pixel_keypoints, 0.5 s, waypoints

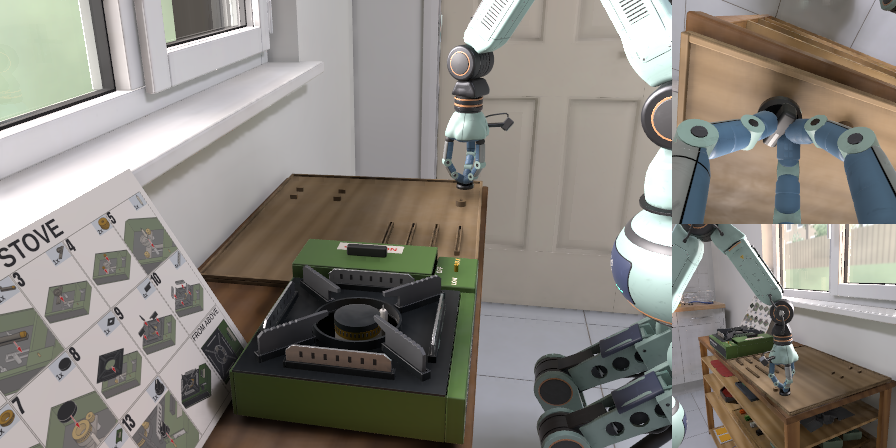R 285 -103 1453, 3 93 37, -40 35 -85, 5, tips 0 -14 144, 4 7 143, -5 7 143. Base. Camera 497, -3 -93 -37

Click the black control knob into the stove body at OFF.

R632294425631376440626387414t500535474i466476458m534476460 B500500500
